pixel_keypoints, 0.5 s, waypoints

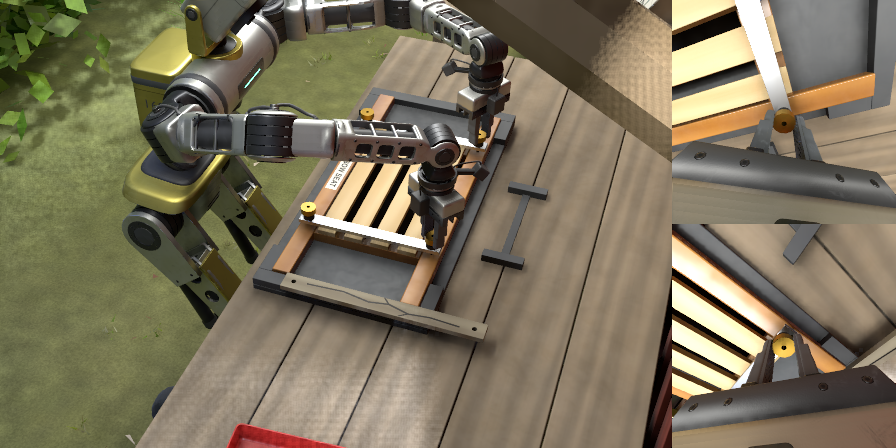R 180 23 1789, 1 75 66, 51 56 -65, 27. L 302 -188 2026, 1 75 66, 77 -43 48, 27. Base. Camera 2130, -1 -75 -66

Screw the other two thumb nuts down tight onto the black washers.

R599441500581508498609525501 L647293500645353504638376495 B500500500
